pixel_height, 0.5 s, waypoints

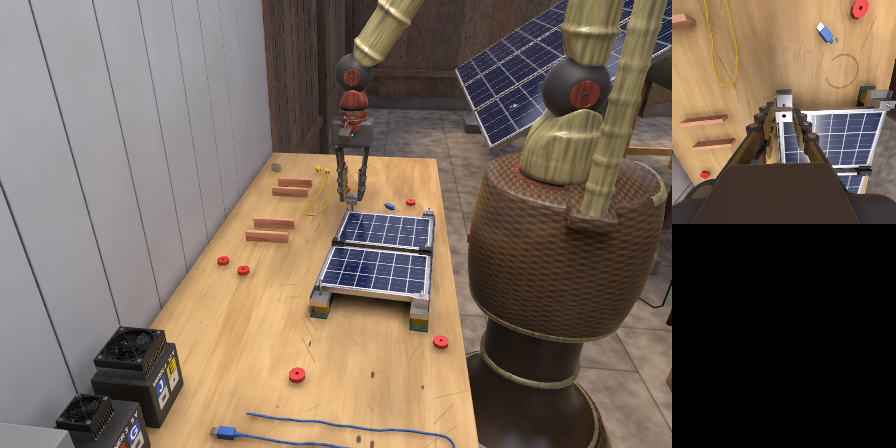R 36 484 1065, 0 100 0, 98 0 -20, 26. Base. Camera 584, 0 47 88, 100 1 0

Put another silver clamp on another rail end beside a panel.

R352196086500499500488 B500501500
